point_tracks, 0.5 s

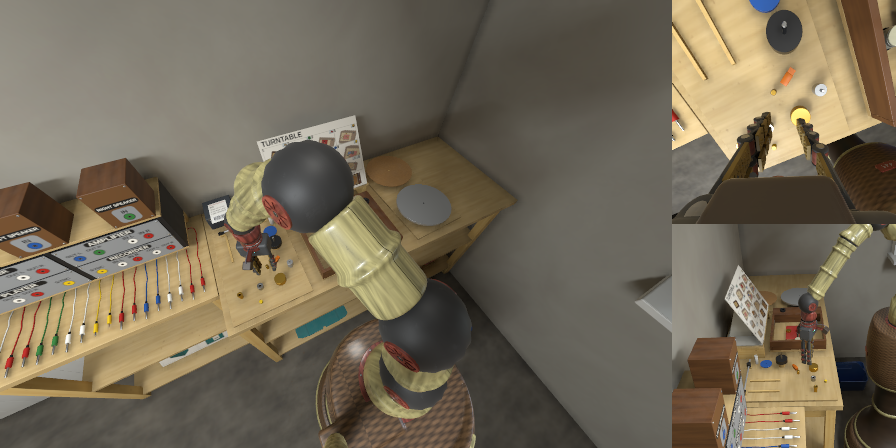R -250 153 870, 0 59 80, 100 -5 3, 41. Base. Camera 899, 0 -60 -80
0: (255.9, 248.7, 0.774)
1: (256.2, 266.3, 0.869)
2: (273.4, 265.3, 0.871)
base: (0.000, 0.000, 0.000)

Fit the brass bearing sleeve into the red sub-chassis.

0: (225.7, 270.3, 0.747)
1: (229.4, 289.8, 0.834)
2: (246.7, 281.2, 0.852)
